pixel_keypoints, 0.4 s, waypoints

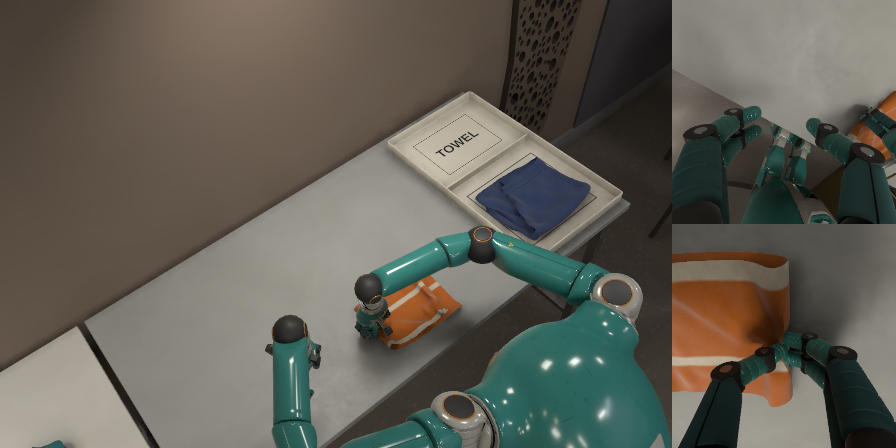R 104 281 1773, 10 53 84, -81 54 -24, 0, tips 0 -4 141, 12 6 143, -12 6 144. L -59 359 1536, 15 58 80, 34 -79 51, 49, tips 0 34 145, 12 -33 147, -12 -33 147. Base. Camera 2367, -7 -63 -77

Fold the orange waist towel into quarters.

R536622496541647496535653496t500512494i500490496m500490496 L464695500479705501468749499t500500500i500499500m500500500 B500500500
